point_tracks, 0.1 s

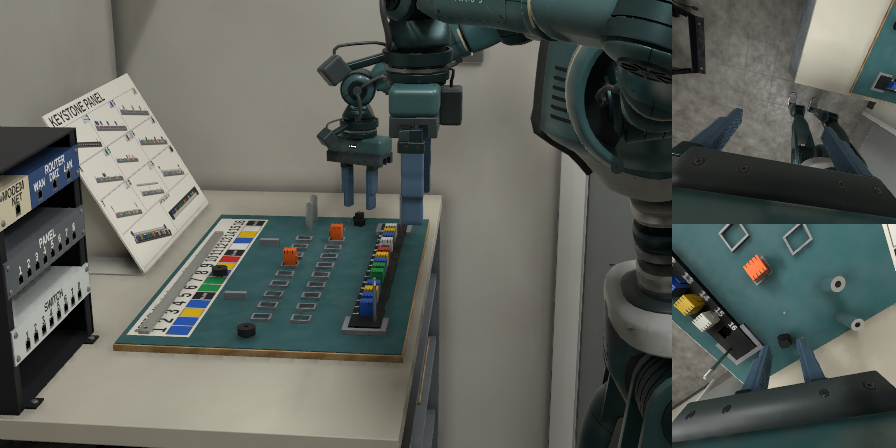R 43 -42 1989, 2 96 29, -86 -13 49, 35. L 83 -29 1126, 2 96 30, 14 -30 95, 110. Base. Camera 1487, -2 -96 -30
0: (358.1, 135.3, 1.954)
1: (372.0, 201.9, 1.975)
2: (345.7, 198.1, 2.002)
10: (416.0, 79.2, 1.090)
11: (419.6, 178.9, 1.187)
12: (410.8, 213.2, 1.064)
base: (0.000, 0.000, 0.000)

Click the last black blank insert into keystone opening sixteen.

0: (357.7, 135.7, 1.955)
1: (371.6, 202.2, 1.977)
2: (345.3, 198.5, 2.004)
10: (416.1, 79.2, 1.090)
11: (419.7, 178.8, 1.187)
12: (410.9, 213.2, 1.064)
